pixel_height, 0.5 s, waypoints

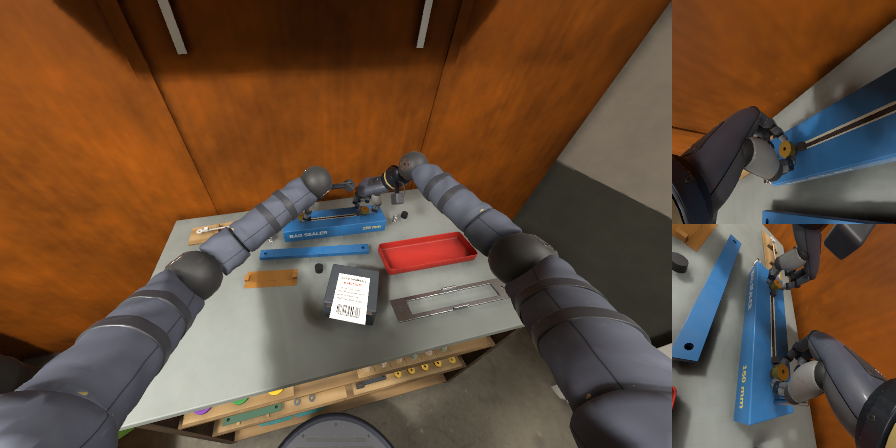R 97 475 581, 1 98 20, -95 -5 31, 13, tips 17 27 124, 15 67 125, 6 44 66, -9 40 58, -22 40 53. L -107 473 548, -20 98 -2, 35 6 -93, 13, tips 14 -27 124, 15 -67 126, 7 -43 66, -9 -40 58, -22 -40 53. Base. Head 0 43. Camera 547, 0 68 73, 100 0 0

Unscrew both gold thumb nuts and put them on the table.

R364209071500590499503t500498500i500501500m500500500r500501500l500500500 L302215074500590500503t500502500i500499500m500500501r500500501l500500501 B500500500 E501500
